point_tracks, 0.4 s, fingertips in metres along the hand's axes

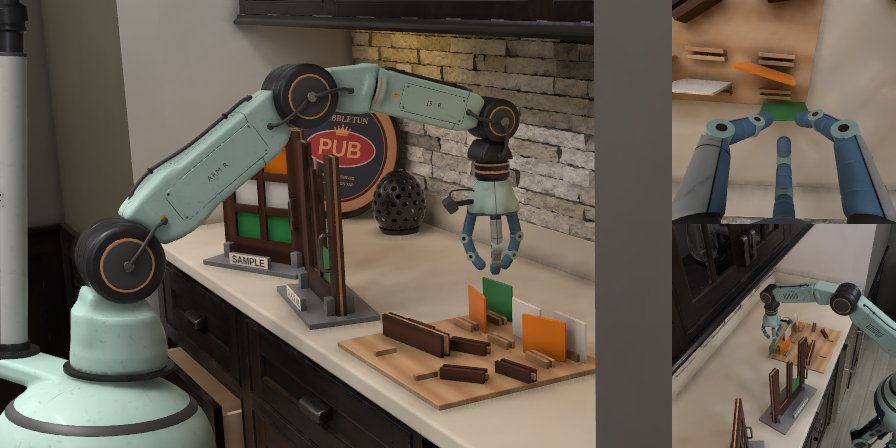R 274 67 1946, 4 98 21, 1 -21 98, 30, tips 0 -23 147, 20 11 147, -20 11 147. Base. Camera 615, -5 -97 -22
0: (491.5, 194.0, 1.920)
1: (494.3, 265.3, 1.922)
2: (490.7, 258.2, 1.970)
3 thumb: (0.000, -0.023, 0.147)
4 index: (0.020, 0.011, 0.147)
5 middle: (-0.020, 0.011, 0.147)
base: (0.000, 0.000, 0.000)

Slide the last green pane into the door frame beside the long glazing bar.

0: (494.3, 194.7, 1.922)
1: (497.7, 266.0, 1.923)
2: (494.0, 258.9, 1.972)
4 index: (0.020, 0.012, 0.147)
